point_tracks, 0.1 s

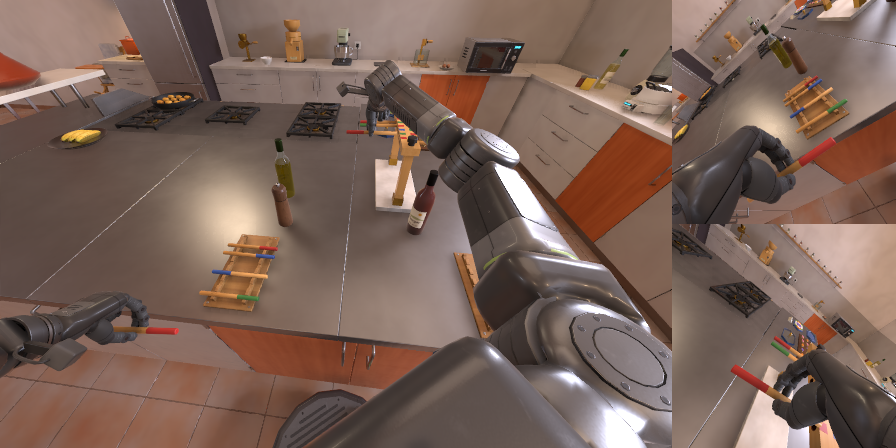R 120 -318 762, 3 56 82, 14 -82 56, 7, tips 15 34 124, 24 56 126, 6 57 125, -10 42 56, -22 42 51. L -404 210 448, 0 70 71, -4 71 -70, 7, tips 15 -36 124, 24 -58 125, 7 -58 125, -10 -43 55, -22 -42 51. Base. Head -28 45. Camera 607, 0 -71 -71
0: (374.2, 92.6, 0.663)
1: (370.0, 131.9, 0.754)
2: (370.4, 127.2, 0.769)
3: (0.015, 0.034, 0.124)
4: (0.024, 0.056, 0.126)
5: (0.006, 0.057, 0.125)
6: (-0.010, 0.042, 0.056)
7: (-0.022, 0.042, 0.051)
10: (85.7, 300.7, 0.363)
11: (128.5, 335.4, 0.439)
12: (137.6, 321.3, 0.458)
13: (0.015, -0.036, 0.124)
14: (0.024, -0.058, 0.125)
15: (0.007, -0.058, 0.125)
16: (-0.010, -0.043, 0.055)
17: (-0.022, -0.042, 0.051)
base: (0.000, 0.000, 0.000)
head: (-0.492, 0.786)

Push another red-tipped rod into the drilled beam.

0: (376.7, 101.3, 0.686)
1: (372.5, 137.7, 0.780)
2: (372.7, 134.2, 0.791)
3: (0.017, 0.047, 0.120)
4: (0.023, 0.049, 0.123)
5: (0.006, 0.050, 0.122)
7: (-0.021, 0.041, 0.052)
10: (85.5, 300.7, 0.363)
11: (129.5, 333.5, 0.441)
12: (136.3, 323.1, 0.455)
13: (0.017, -0.049, 0.120)
14: (0.023, -0.052, 0.123)
15: (0.005, -0.053, 0.123)
16: (-0.010, -0.042, 0.056)
17: (-0.021, -0.042, 0.051)
head: (-0.490, 0.786)
